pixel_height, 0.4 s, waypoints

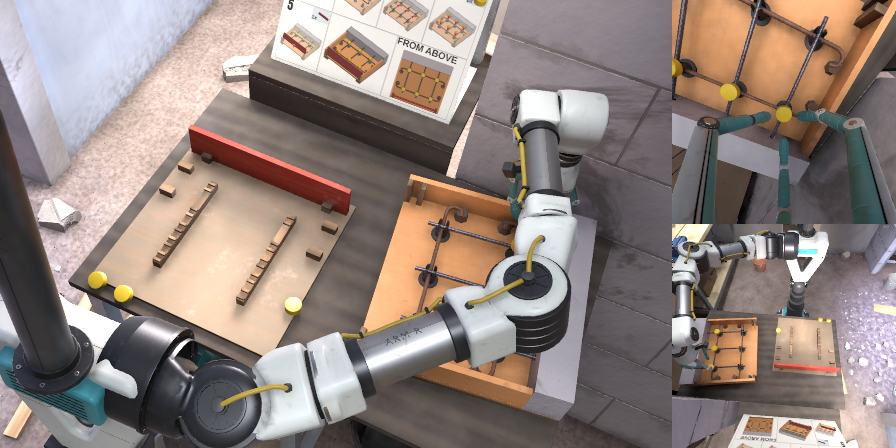R 427 1110 793, 0 100 0, 40 0 91, 44, tips 0 -29 199, 25 14 200, -25 14 200. Base. Camera 1243, 5 82 57, 100 -6 0

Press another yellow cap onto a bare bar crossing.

R528225134500500500501t500500500i500500500m500500500 B455500500
